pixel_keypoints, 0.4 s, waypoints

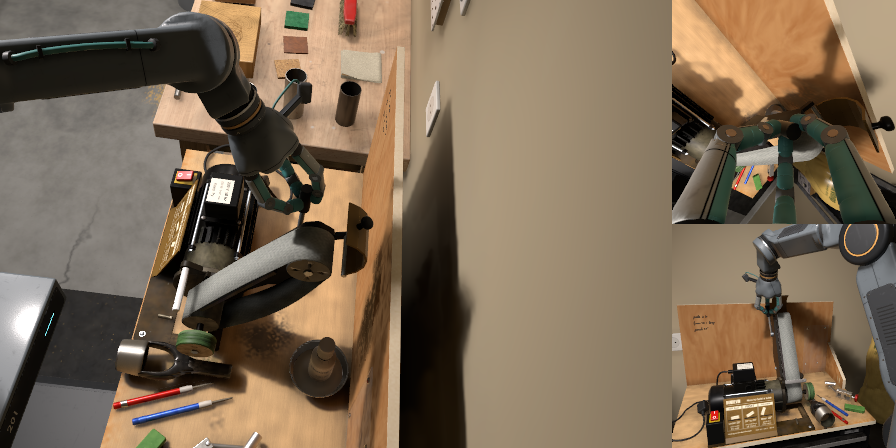R -49 -39 814, 41 60 69, 26 64 -72, 11, tips 0 -12 144, 16 7 150, -9 7 144. Camera 1015, 12 -54 -83

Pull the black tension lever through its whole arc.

R430369500469445505476470498t501520488i460483466m525483481
